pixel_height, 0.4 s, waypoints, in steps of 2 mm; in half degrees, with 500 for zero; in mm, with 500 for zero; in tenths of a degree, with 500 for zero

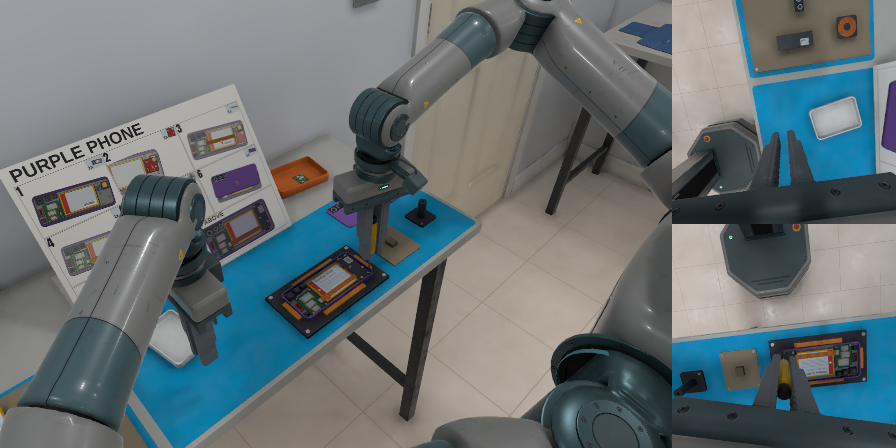R 64 618 642, 0 100 0, -88 0 -47, 14. L -184 605 422, 0 100 0, -69 0 73, 13. Base. Camera 1545, 0 66 75, 100 0 0

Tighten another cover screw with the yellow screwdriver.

R369250461500621500486 L203349470 B500500500
